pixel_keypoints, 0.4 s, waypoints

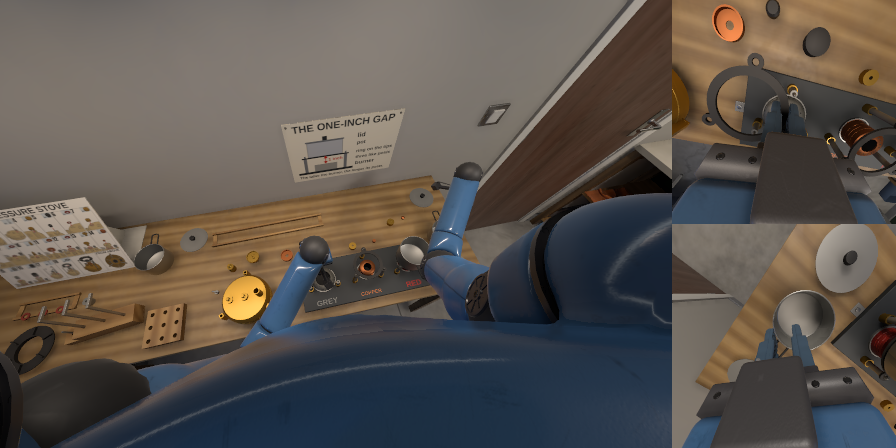R 452 -23 867, 20 58 79, -49 76 -43, 23. L -67 142 792, -5 33 94, 96 -24 14, 12. Base. Camera 859, 0 -49 -87

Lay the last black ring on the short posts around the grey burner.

R623458516617484513614496515 L498561500500568498494570501 B500500500
